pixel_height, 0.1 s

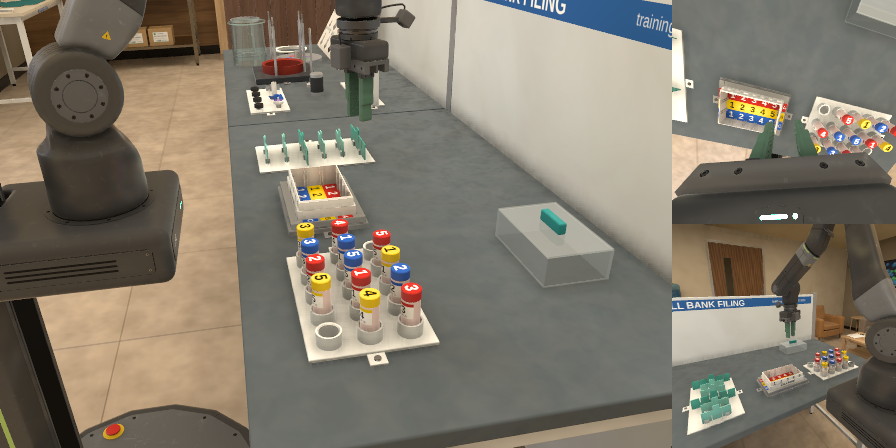R 31 285 980, 0 100 -1, 50 -1 -87, 28. Base. Camera 502, -1 46 89, 100 3 0

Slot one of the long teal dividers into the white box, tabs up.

R346101217501477501500 B500500500
